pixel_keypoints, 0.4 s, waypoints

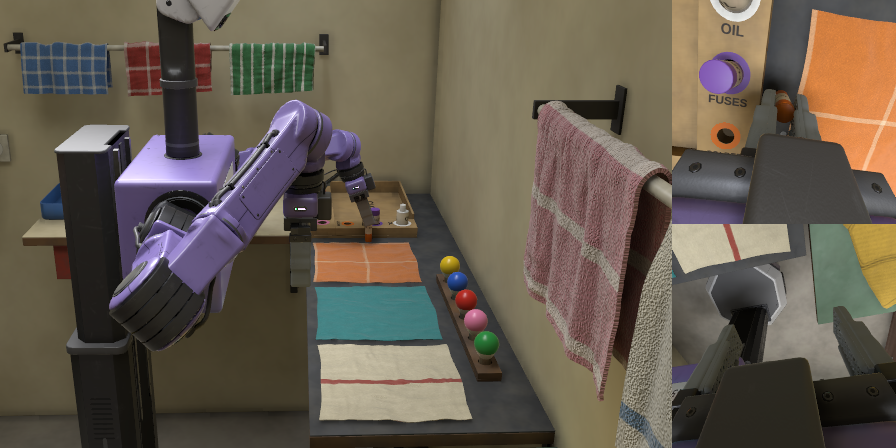R -54 63 1180, -1 94 34, 3 34 -94, 94. L 85 -13 2003, 33 88 33, 3 35 -94, 18. Base. Camera 735, 1 -94 -34

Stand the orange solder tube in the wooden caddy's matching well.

R464449500 L516420497532485499531480495 B500500500
